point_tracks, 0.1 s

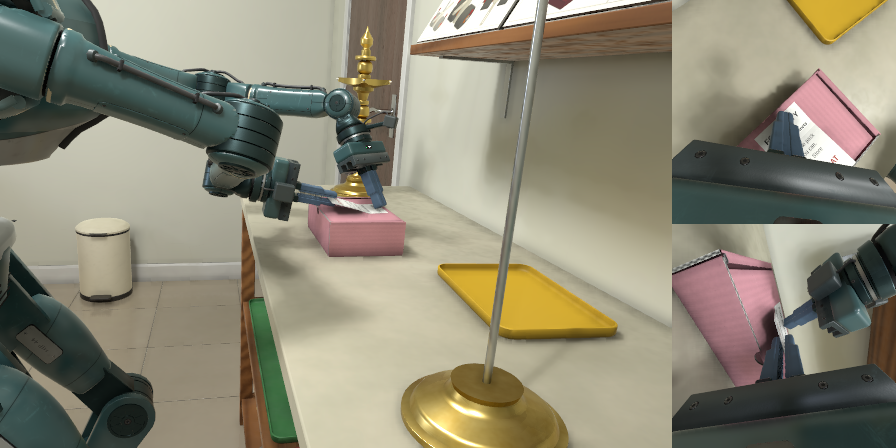R -13 -50 1016, 95 17 26, 23 -95 -21, 5. L 85 -44 1035, 34 93 -12, -67 15 -73, 0. Base. Camera 1096, 6 -97 -25
0: (267.6, 185.1, 0.985)
1: (326.9, 203.3, 1.019)
2: (329.9, 190.8, 1.014)
10: (356.8, 145.0, 1.049)
11: (374.9, 201.1, 1.028)
12: (381.0, 199.9, 1.042)
base: (0.000, 0.000, 0.000)

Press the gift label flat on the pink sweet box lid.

0: (267.2, 185.1, 0.985)
1: (325.9, 205.1, 1.020)
2: (329.9, 188.8, 1.013)
10: (356.8, 147.3, 1.050)
11: (374.5, 203.6, 1.029)
12: (380.7, 202.3, 1.043)
